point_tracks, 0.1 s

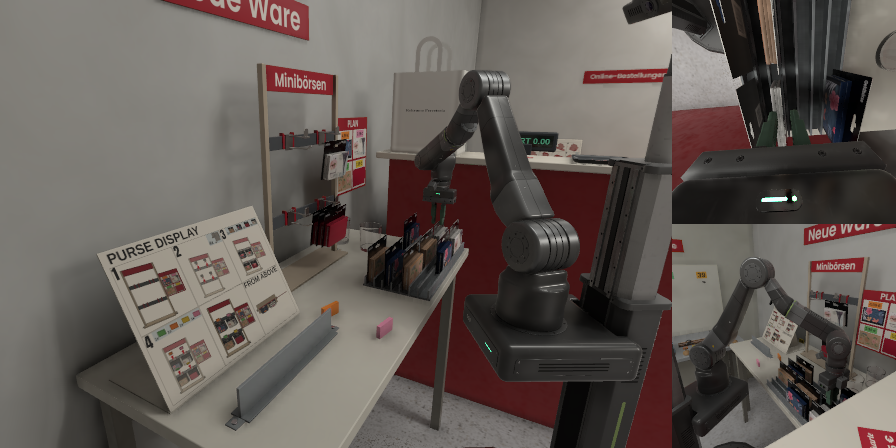R 376 -12 1434, -1 96 29, -88 -14 46, 18. Base. Camera 524, 1 -96 -29
0: (439.2, 187.9, 1.400)
1: (441.6, 220.5, 1.425)
2: (431.4, 219.0, 1.443)
base: (0.000, 0.000, 0.000)

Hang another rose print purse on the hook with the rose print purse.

0: (438.9, 192.2, 1.403)
1: (441.4, 224.6, 1.429)
2: (431.2, 223.1, 1.447)
